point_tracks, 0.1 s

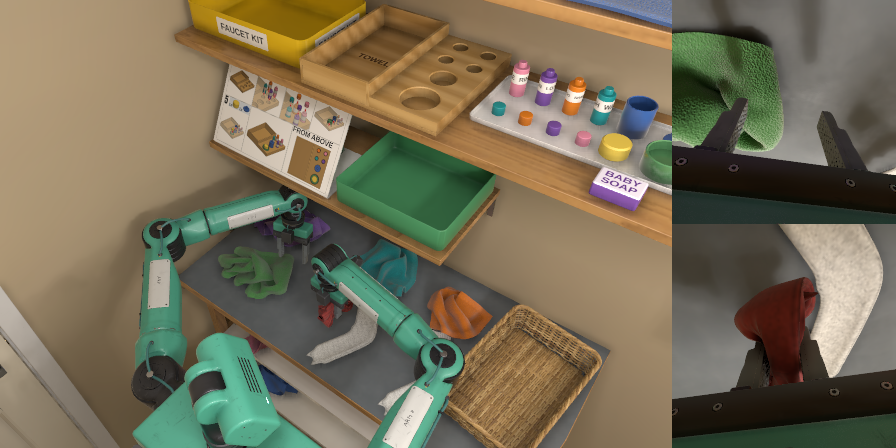R -8 240 1569, 4 70 71, 76 44 -47, 26. L -131 97 1720, -4 83 56, 92 25 -30, 70. Base. Camera 1362, -4 -70 -71
0: (330.2, 282.3, 1.484)
1: (325.7, 305.0, 1.580)
2: (338.3, 313.5, 1.559)
10: (292.1, 222.2, 1.653)
11: (305.5, 258.6, 1.707)
12: (279.1, 250.9, 1.734)
base: (0.000, 0.000, 0.000)

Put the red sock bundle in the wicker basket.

0: (333.9, 283.8, 1.472)
1: (329.3, 306.8, 1.568)
2: (341.9, 315.2, 1.547)
10: (292.0, 222.2, 1.653)
11: (305.5, 258.6, 1.707)
12: (279.1, 250.9, 1.734)
